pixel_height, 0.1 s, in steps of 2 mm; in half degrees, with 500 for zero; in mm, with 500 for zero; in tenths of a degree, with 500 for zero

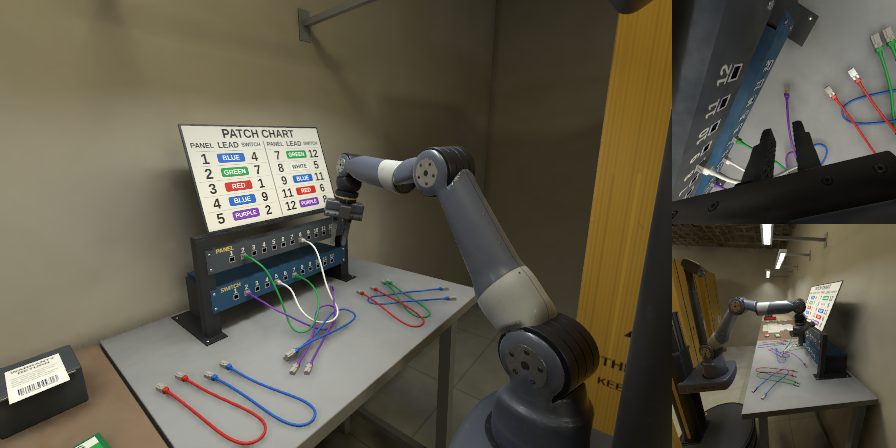R -2 274 979, -20 98 1, 98 20 7, 22. Base. Camera 1298, -1 22 97, 100 3 0

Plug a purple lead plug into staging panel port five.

R338253490500500500500
